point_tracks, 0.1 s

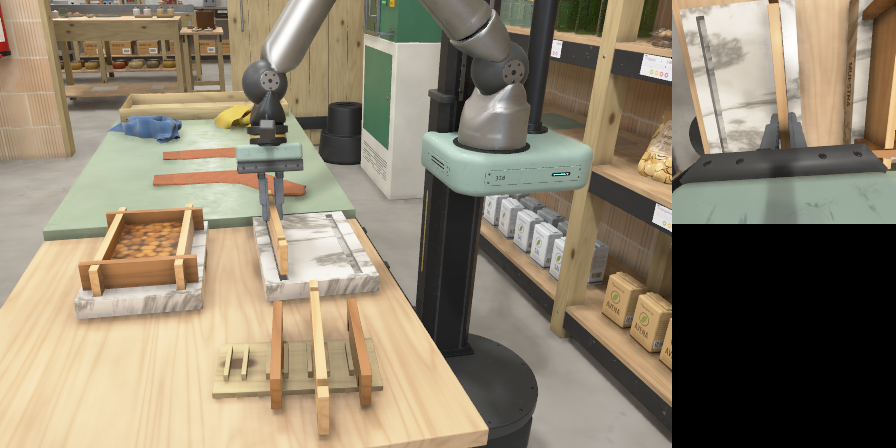R -111 -19 996, 4 99 15, -98 7 -19, 12. Camera 443, 1 -92 -39
0: (267.5, 143.4, 0.978)
1: (280.5, 211.8, 0.999)
2: (262.5, 213.0, 0.993)

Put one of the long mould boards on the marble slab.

0: (266.8, 146.8, 0.980)
1: (276.8, 215.1, 1.000)
2: (265.4, 216.0, 0.996)
